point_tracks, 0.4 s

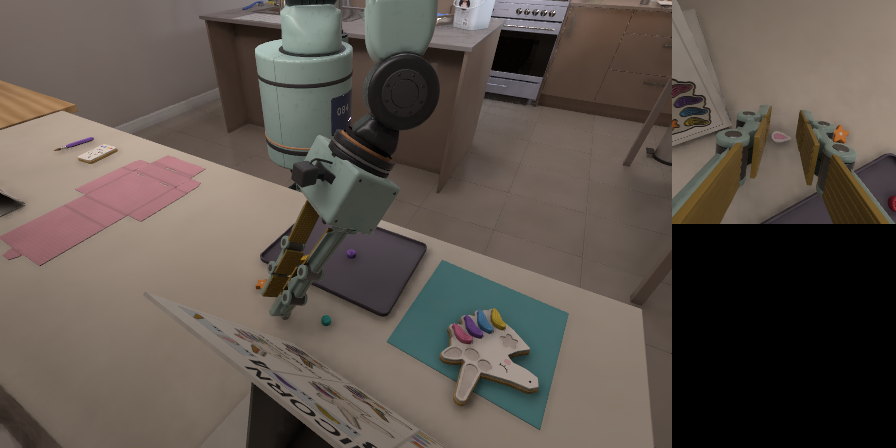R -86 108 561, -49 81 34, -44 -56 70, 31. Camera 486, 0 -78 -62
0: (315.6, 230.9, 0.520)
1: (285.4, 304.0, 0.543)
2: (274.4, 281.3, 0.579)

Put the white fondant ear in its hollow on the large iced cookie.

0: (316.5, 240.3, 0.532)
1: (286.8, 311.4, 0.554)
2: (276.0, 288.8, 0.590)
